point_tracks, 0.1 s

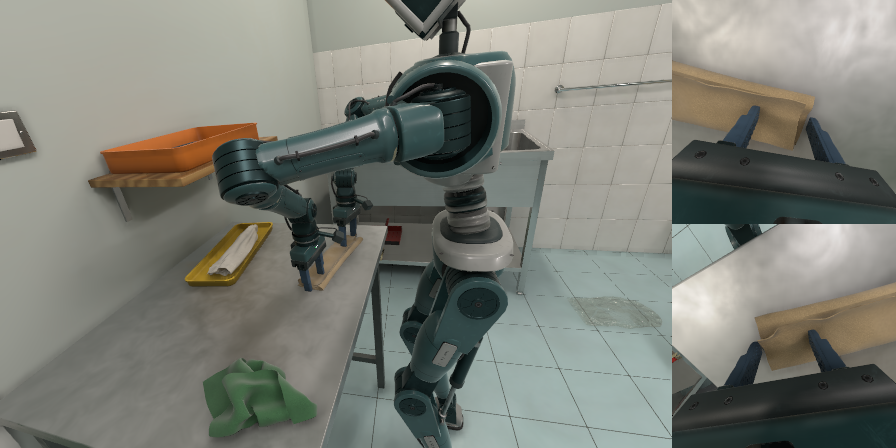R 43 48 1057, 7 93 37, -47 36 -81, 66. L -60 150 864, 12 88 46, -40 47 -79, 66. Base. Camera 1330, -10 -90 -42
0: (345.6, 203.6, 1.012)
1: (352.9, 232.4, 1.092)
2: (341.9, 242.5, 1.022)
10: (306.2, 240.2, 0.808)
11: (306.2, 287.1, 0.830)
12: (320.2, 268.1, 0.898)
base: (0.000, 0.000, 0.000)

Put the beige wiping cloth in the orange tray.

0: (345.7, 203.9, 1.013)
1: (352.9, 232.7, 1.092)
2: (341.9, 242.7, 1.023)
10: (306.0, 240.5, 0.809)
11: (305.9, 287.3, 0.831)
12: (319.9, 268.3, 0.899)
